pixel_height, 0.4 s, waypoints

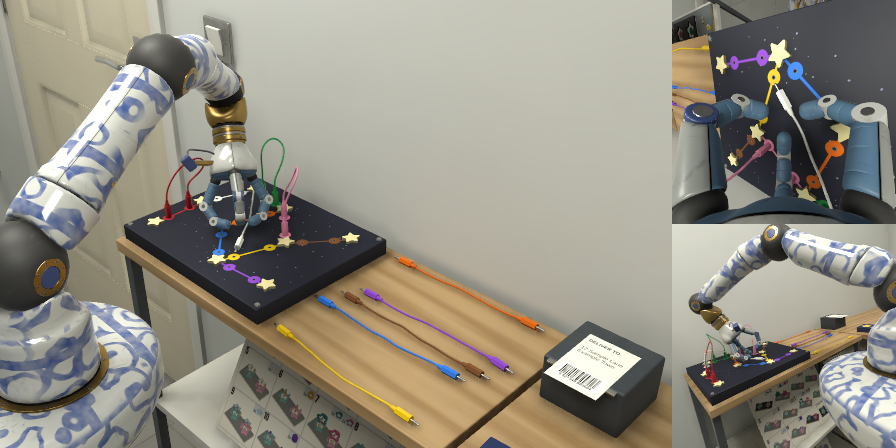R -186 729 1273, 11 82 -56, -17 57 80, 38, tips 0 -27 132, 23 13 132, -23 14 132. Base. Camera 788, -1 50 87, 100 2 0

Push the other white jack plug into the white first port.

R241234048500500500487t500506500i493497500m507496500 B500500500
